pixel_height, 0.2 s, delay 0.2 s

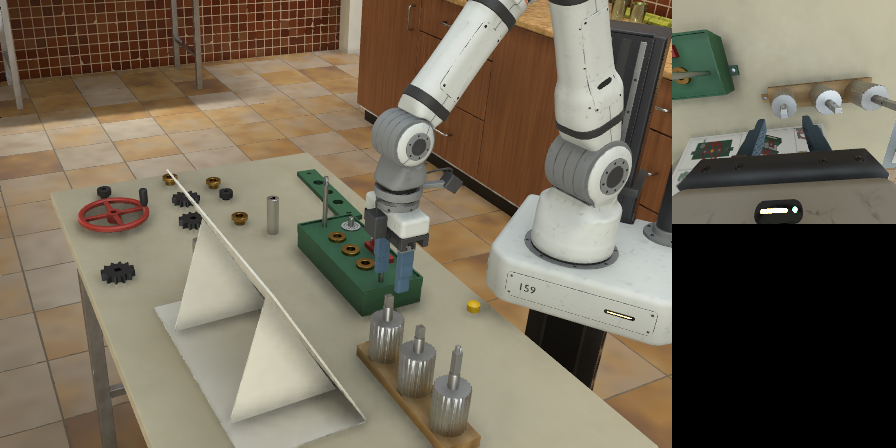R 108 604 990, 0 100 0, 44 0 -90, 52. Base. Camera 776, 2 47 89, 100 -4 0

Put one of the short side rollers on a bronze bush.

R389293137500499500476 B500500500
